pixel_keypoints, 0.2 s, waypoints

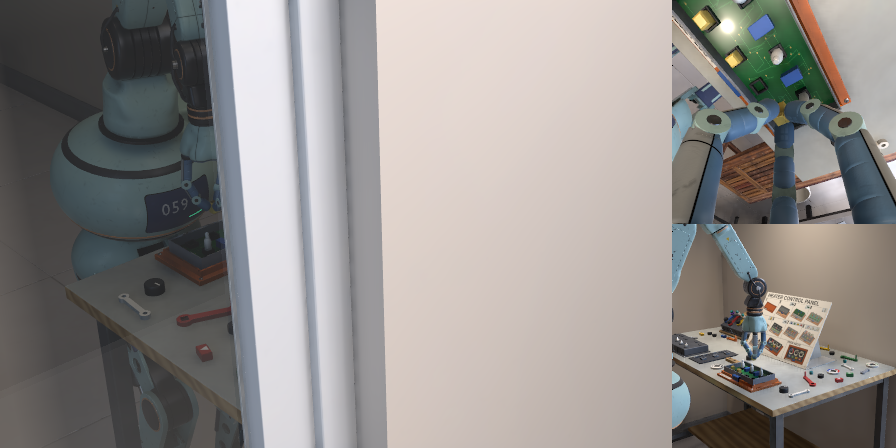R -208 -39 1912, 3 89 46, -35 44 -82, 8, tips 0 -14 147, 8 5 146, -11 7 147. Base. Camera 905, -4 -90 -44

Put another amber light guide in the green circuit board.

R368371517377462516371470519t500507497i498498499m507492496
